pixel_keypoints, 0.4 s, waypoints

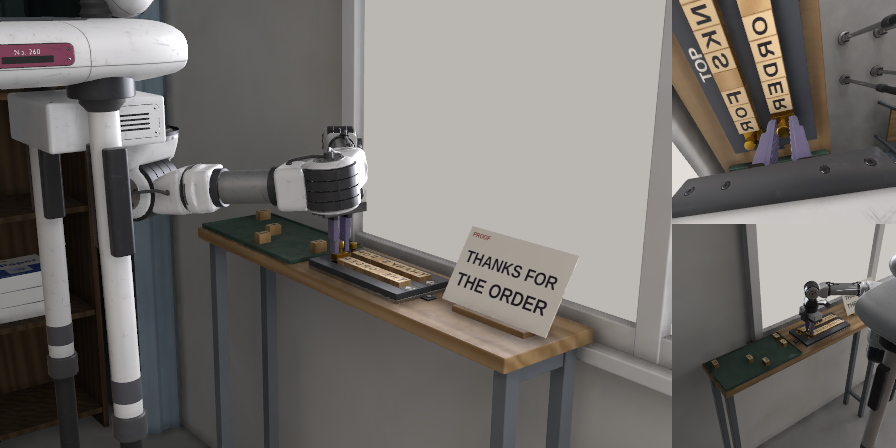R 7 47 1851, 0 97 25, -80 15 -58, 16. Base. Camera 564, 0 -97 -25

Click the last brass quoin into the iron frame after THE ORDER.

R503460502506541500499543505 B499500500
